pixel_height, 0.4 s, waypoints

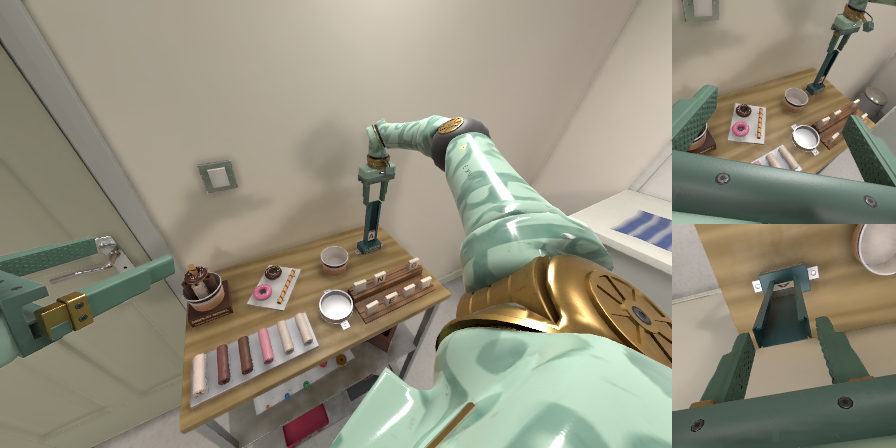R 131 388 666, 2 100 0, -90 2 -43, 54. L -239 176 175, 28 34 90, 96 -3 -28, 110. Base. Camera 616, 0 59 80, 100 0 0

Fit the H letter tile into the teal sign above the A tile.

R374197240500497500500 L117257440 B500500500
